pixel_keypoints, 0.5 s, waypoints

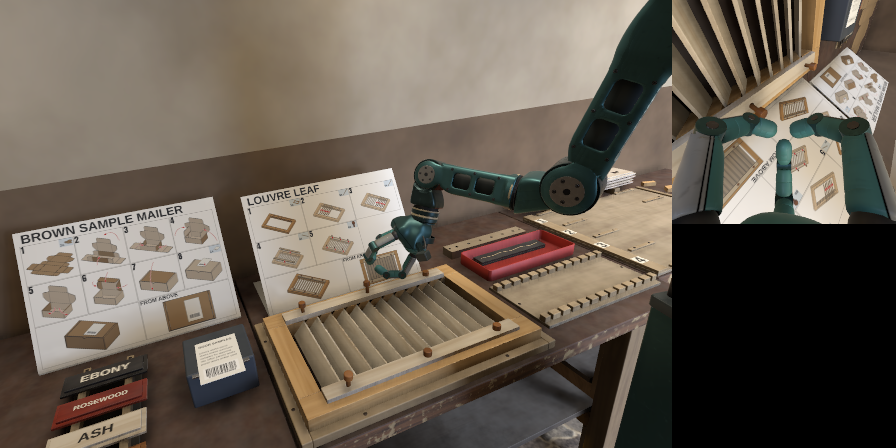R 79 92 932, -75 61 27, -62 -78 6, 17, tips 0 -18 137, 14 8 137, -14 8 137. Base. Camera 1369, -8 -92 -38

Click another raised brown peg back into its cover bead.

R557494489534559507528557492t500509499i491494499m509494499 B500500500
